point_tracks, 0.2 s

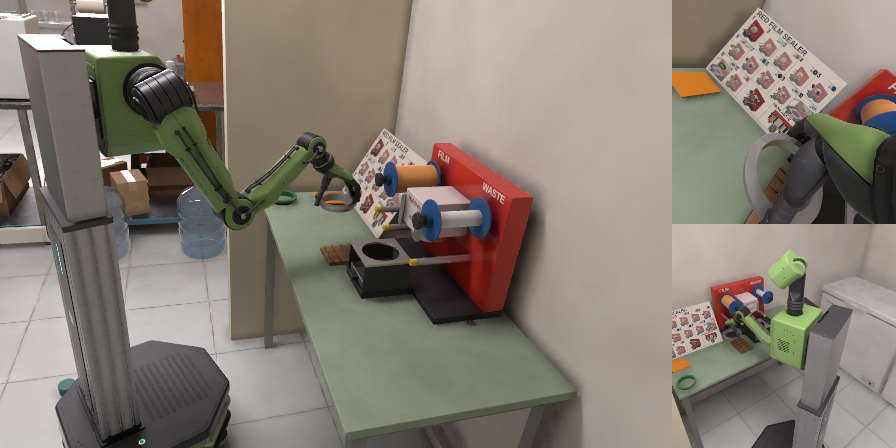R 1 -75 1543, -5 89 45, 85 -20 49, 96, tips 15 -22 118, 21 112 121, 4 112 123, -12 109 120. Base. Camera 775, 8 -89 -44
0: (337.6, 162.7, 1.489)
1: (319.4, 202.3, 1.514)
2: (350.9, 195.9, 1.571)
3: (0.015, -0.022, 0.118)
4: (0.021, 0.112, 0.121)
5: (0.004, 0.112, 0.123)
6: (-0.012, 0.109, 0.120)
base: (0.000, 0.000, 0.000)

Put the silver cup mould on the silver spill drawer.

0: (337.6, 162.6, 1.488)
1: (319.5, 202.2, 1.514)
2: (350.9, 195.8, 1.571)
3: (0.013, -0.007, 0.123)
4: (0.021, 0.098, 0.125)
5: (0.005, 0.103, 0.125)
6: (-0.011, 0.105, 0.121)
base: (0.000, 0.000, -0.118)
